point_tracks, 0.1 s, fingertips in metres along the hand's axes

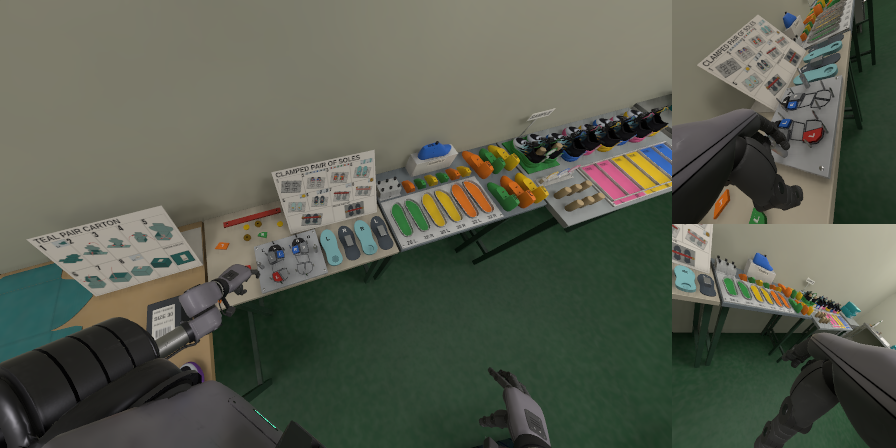R 388 436 564, 0 44 90, 53 -76 37, 96, tips 15 -12 123, 26 105 124, 5 106 125, -16 106 122, -40 102 103. L -320 219 834, 0 45 89, -47 79 -39, 33, tips 15 -14 124, 23 -79 126, 5 -43 74, -11 -40 66, -27 -37 59. Base. Head 32 64. Camera 949, 0 -44 -90
0: (525.8, 411.1, 0.456)
1: (482.8, 421.3, 0.542)
2: (495.3, 372.8, 0.585)
3 thumb: (0.015, -0.012, 0.123)
4 index: (0.026, 0.105, 0.124)
5 middle: (0.005, 0.106, 0.125)
6 ring: (-0.016, 0.106, 0.122)
7 little: (-0.040, 0.102, 0.103)
10: (236.3, 274.1, 0.726)
11: (244.7, 288.3, 0.823)
12: (253.4, 275.7, 0.844)
13 thumb: (0.015, -0.014, 0.124)
14 index: (0.023, -0.079, 0.126)
15 middle: (0.005, -0.043, 0.074)
16 ring: (-0.011, -0.040, 0.066)
17 little: (-0.027, -0.037, 0.059)
base: (0.000, 0.000, 0.000)
head: (0.557, 1.116)

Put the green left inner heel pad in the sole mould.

0: (525.9, 411.1, 0.456)
1: (482.9, 421.3, 0.542)
2: (495.4, 372.8, 0.585)
10: (228.4, 270.2, 0.734)
11: (239.6, 285.3, 0.830)
12: (244.1, 271.4, 0.853)
13 thumb: (0.014, -0.013, 0.124)
14 index: (0.024, -0.079, 0.126)
16 ring: (-0.011, -0.040, 0.065)
17 little: (-0.027, -0.037, 0.060)
